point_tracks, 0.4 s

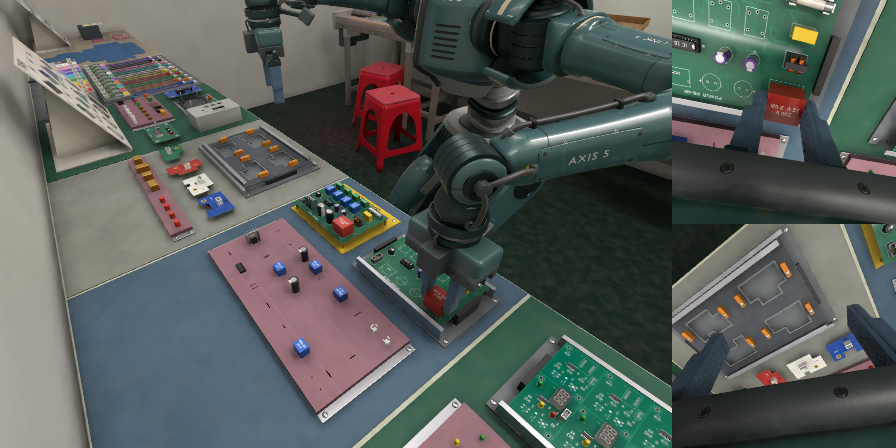R -135 -297 766, 4 77 63, 29 60 -75, 110. L 148 103 505, 3 77 63, 59 49 -64, 31. Base. Camera 454, -4 -77 -63
0: (264.1, 24.8, 0.690)
1: (268.9, 78.4, 0.815)
2: (278.3, 96.7, 0.717)
10: (453.0, 231.1, 0.429)
11: (452.5, 305.9, 0.489)
12: (424.7, 283.8, 0.521)
base: (0.000, 0.000, 0.000)

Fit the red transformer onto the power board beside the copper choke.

0: (264.2, 24.7, 0.691)
1: (269.0, 78.3, 0.815)
2: (278.4, 96.6, 0.718)
10: (452.1, 233.9, 0.433)
11: (448.8, 305.7, 0.495)
12: (426.6, 287.9, 0.521)
